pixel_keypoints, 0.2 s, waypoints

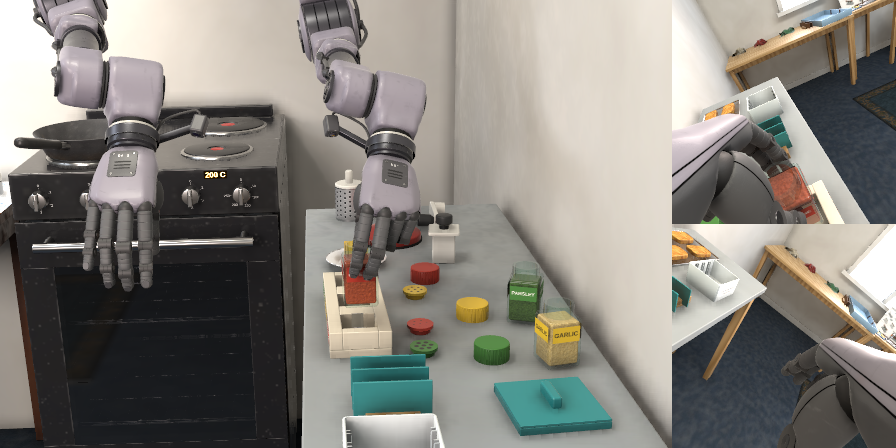R -232 45 1117, 2 96 29, 3 29 -96, 96, tips 15 -12 123, 26 105 124, 5 106 125, -16 106 122, -40 102 103. L 30 48 1177, -23 94 27, -8 -29 95, 38, tips 14 -20 124, 23 -73 125, 5 -73 125, -12 -43 56, -28 -40 51. Base. Camera 1352, -2 -95 -30

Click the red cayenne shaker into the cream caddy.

R301411501318532501302579501 L544438502519561496522578508t504463487i498520495m500520493r500500500l500500500 B500500500
